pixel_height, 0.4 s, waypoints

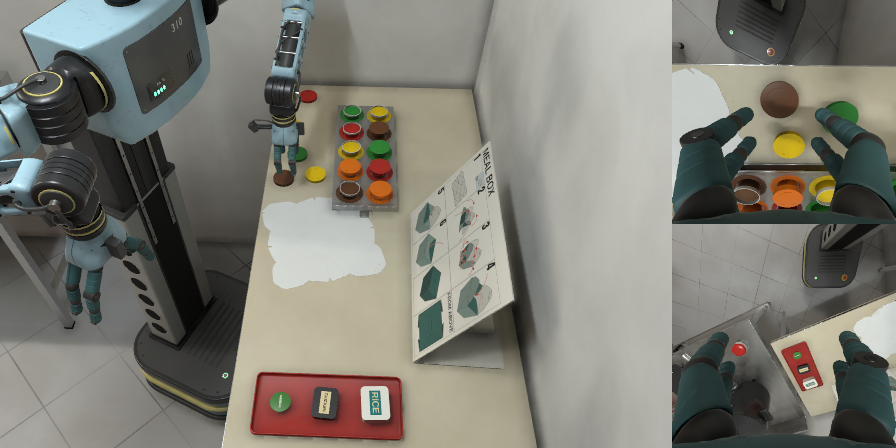R -351 761 525, 0 100 0, 44 0 90, 112, tips 19 -66 131, 19 66 131, -19 66 131, -19 -66 131. L -125 1066 1122, 1 100 0, 4 0 100, 63, tips 19 40 131, 19 -40 131, -19 -40 131, -19 40 131. Base. Camera 1134, 0 76 64, 100 0 0

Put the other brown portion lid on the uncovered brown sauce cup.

R113279373 L282167045500500501501t500501500i500500500m500500500r500500500 B500500500
